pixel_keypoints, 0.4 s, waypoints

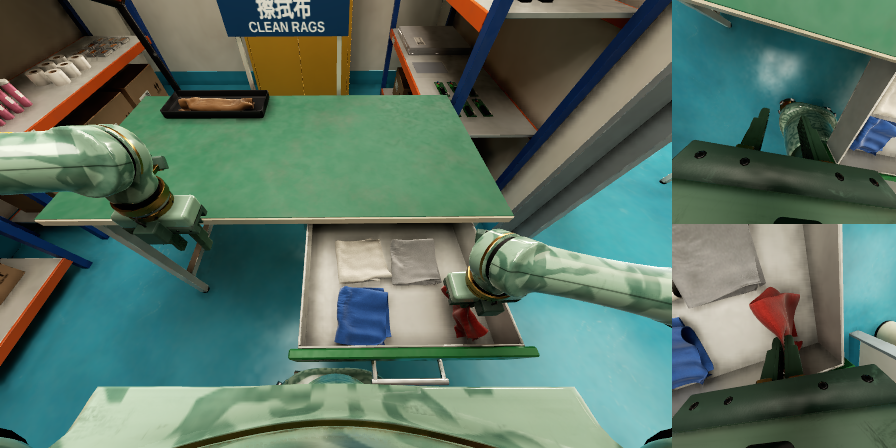R 279 165 476, 21 55 81, 98 -11 -18, 4. L -281 39 442, 0 55 83, 100 -1 1, 41. Base. Head 0 56. Camera 1261, 0 -56 -83

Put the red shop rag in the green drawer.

R595597589587621568601620560 L317471500 B500500500
